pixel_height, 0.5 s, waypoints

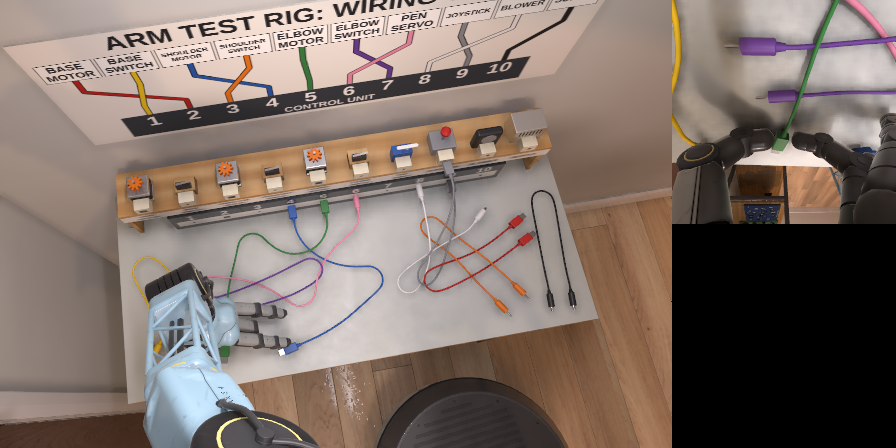R -219 1147 100, 10 98 -19, 97 -5 24, 20, tips 0 -24 157, 30 122 159, 0 19 158, -30 118 163. Base. Camera 1157, 0 96 30, 100 0 0

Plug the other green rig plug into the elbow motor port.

R226343005500500500499t500502501i500503498m500500502r500507495 B500500500
